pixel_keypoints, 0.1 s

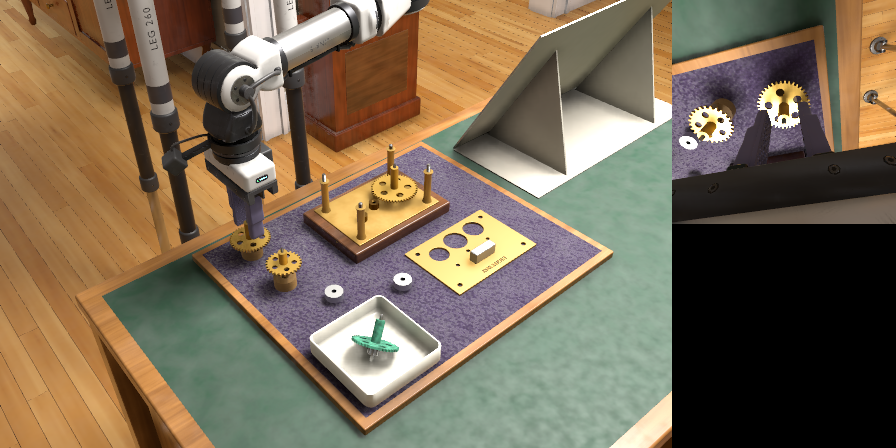R -125 -2 1009, 5 77 63, -62 -47 63, 30. Base. Camera 697, -4 -78 -63

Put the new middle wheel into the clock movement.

R402404509423520508404495508
